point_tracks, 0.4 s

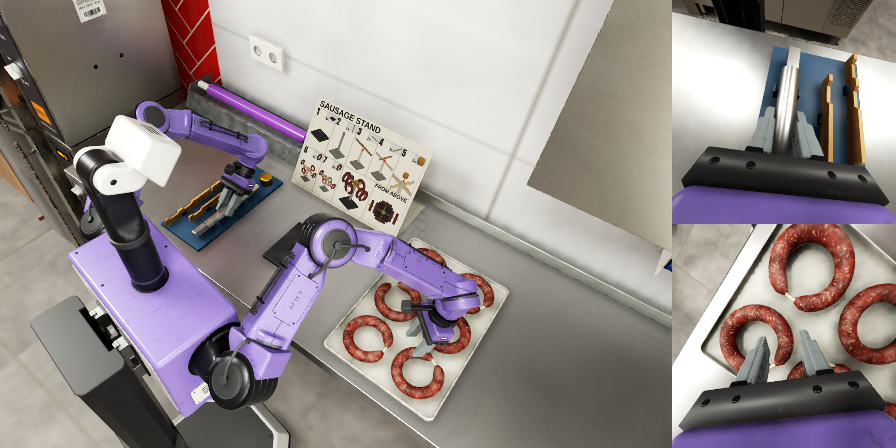R 195 290 1131, -33 66 67, -18 -74 65, 43. L -347 -45 1445, -45 88 14, -80 -47 37, 28. Base. Camera 1104, 4 -66 -75
0: (438.6, 315.7, 1.051)
1: (418.6, 353.5, 1.111)
2: (411.2, 330.1, 1.151)
10: (240.3, 174.1, 1.427)
11: (218.7, 205.1, 1.454)
12: (229.5, 212.1, 1.436)
base: (0.000, 0.000, 0.000)

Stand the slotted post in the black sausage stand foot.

0: (438.6, 315.8, 1.050)
1: (418.6, 353.6, 1.110)
2: (411.1, 330.2, 1.151)
10: (238.4, 163.8, 1.381)
11: (219.8, 196.9, 1.416)
12: (228.5, 202.4, 1.403)
